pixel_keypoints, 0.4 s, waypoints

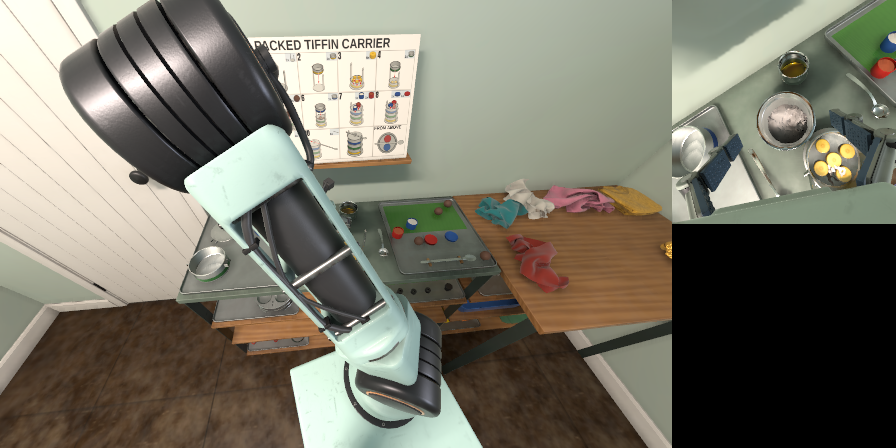R -35 -9 769, 13 18 97, 97 18 -16, 138. Base. Head -20 48. Camera 688, 0 -67 -74

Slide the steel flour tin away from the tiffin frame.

R485491573471495561512507563
